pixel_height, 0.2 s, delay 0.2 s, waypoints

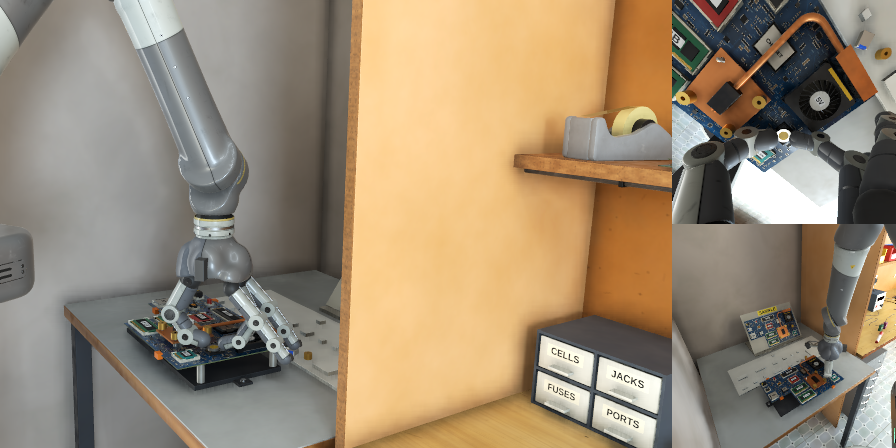R -173 383 1003, 0 100 0, 99 0 -16, 12, tips 0 -19 158, 30 118 162, 0 17 160, -30 119 162. Base. Camera 437, 1 18 98, 100 -4 0

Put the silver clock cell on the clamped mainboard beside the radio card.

R213347052500500500506t500497500i500500500m500503500r500500500 B500500500
